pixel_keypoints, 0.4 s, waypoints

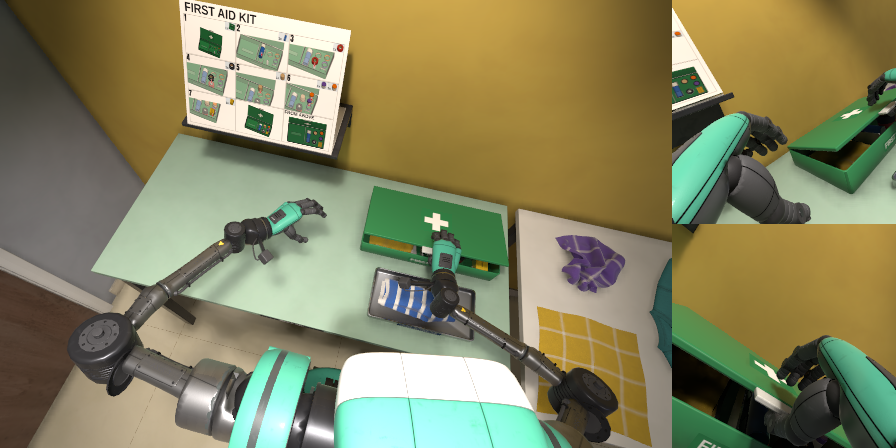R 291 67 999, 9 -12 99, 22 -97 -13, 38, tips 15 20 124, 21 73 125, 4 73 125, -13 74 121, -27 76 109. L -65 7 937, 59 26 76, -56 82 15, 73, tips 15 -2 125, 21 -90 125, 4 -90 125, -13 -92 122, -28 -92 108. Base. Camera 1019, 5 -48 -87

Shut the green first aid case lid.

R604546503593546502597522503t501502501i500499499m500500500r500500500l500500500 L446484500468520499484484501t500500500i500500500m500500500r500500500l500499500 B500500500
